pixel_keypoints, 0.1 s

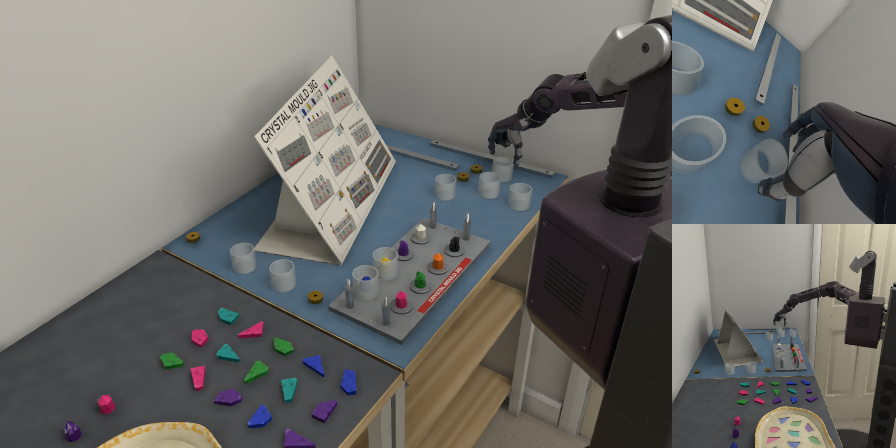R 385 -157 1426, 6 82 57, -57 -44 70, 39, tips 12 4 104, 12 74 105, 5 37 62, -8 34 55, -18 33 50. Base. Camera 759, -6 -82 -57

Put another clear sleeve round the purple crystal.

R670335507676414505654399508t500500500i500500500m500500500r500499500l501500499 B500500500
